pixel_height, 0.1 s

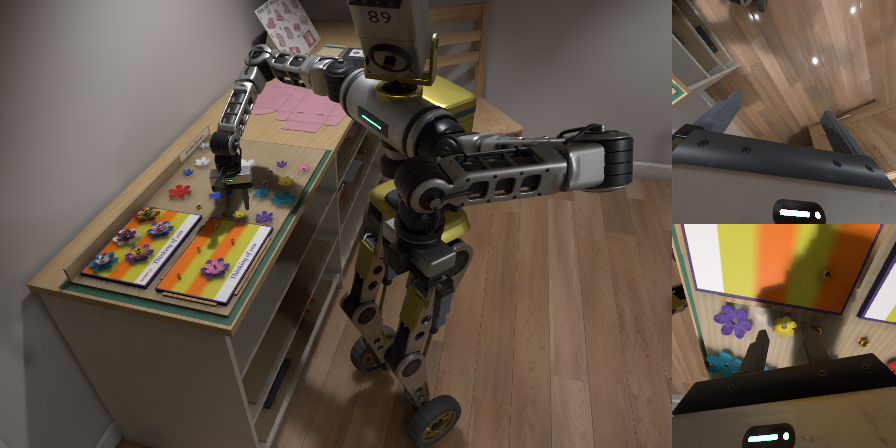R -327 894 1193, 0 100 0, -99 0 -10, 44. L 96 600 554, 0 100 0, 52 0 -86, 110. Base. Camera 949, -3 63 77, 100 4 0

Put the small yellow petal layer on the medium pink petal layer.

R237207044500499500500 L413293349 B500500500
